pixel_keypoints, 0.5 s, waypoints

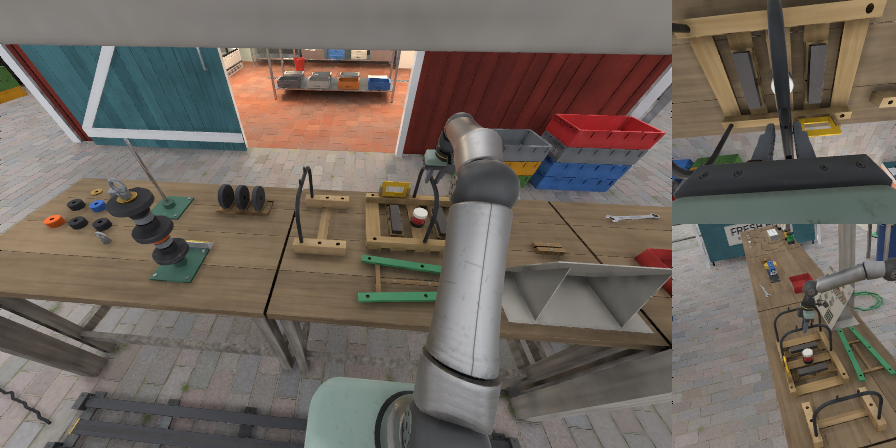R 352 -162 854, 2 49 87, -100 -6 5, 25. Base. Camera 1555, 0 -70 -72

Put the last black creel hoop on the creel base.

R611379462 B500500500
